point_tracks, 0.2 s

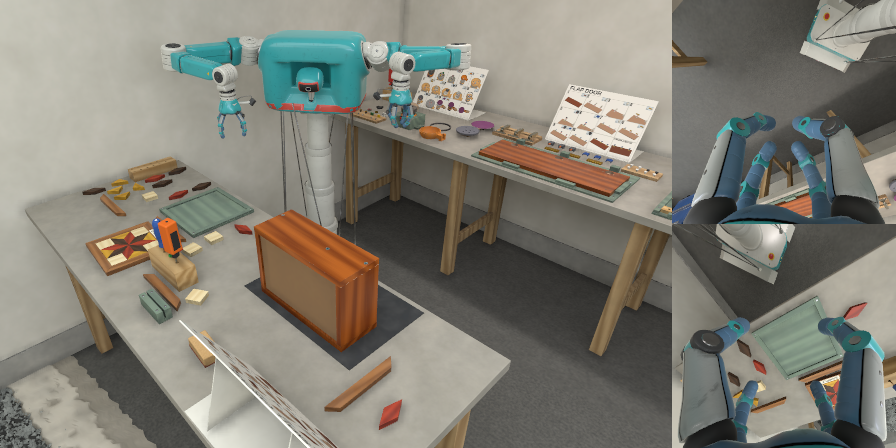R -399 -361 1856, 2 84 53, -52 46 -71, 97, tips 0 -55 123, 55 0 123, 0 55 123, -55 0 123. L 233 -371 1761, 2 86 52, -82 -28 50, 30, tips 0 22 123, 22 0 123, 0 -22 123, -22 0 123. Base. Camera 967, -2 -85 -52
0: (227.6, 99.2, 1.792)
1: (241.9, 124.9, 1.898)
2: (221.4, 134.7, 1.814)
3: (0.000, -0.055, 0.123)
4: (0.055, 0.000, 0.123)
5: (0.000, 0.055, 0.123)
6: (-0.055, 0.000, 0.123)
10: (399.9, 89.4, 1.699)
11: (392.3, 120.8, 1.774)
12: (404.3, 123.2, 1.749)
13: (0.000, 0.022, 0.123)
14: (0.022, 0.000, 0.123)
15: (0.000, -0.022, 0.123)
16: (-0.022, 0.000, 0.123)
base: (0.000, 0.000, 0.000)

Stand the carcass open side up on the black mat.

0: (227.4, 99.6, 1.790)
1: (241.7, 125.2, 1.896)
2: (221.2, 135.1, 1.813)
4: (0.054, 0.000, 0.123)
10: (399.8, 89.8, 1.697)
11: (392.3, 121.2, 1.772)
12: (404.3, 123.7, 1.747)
base: (0.027, 0.000, 0.005)
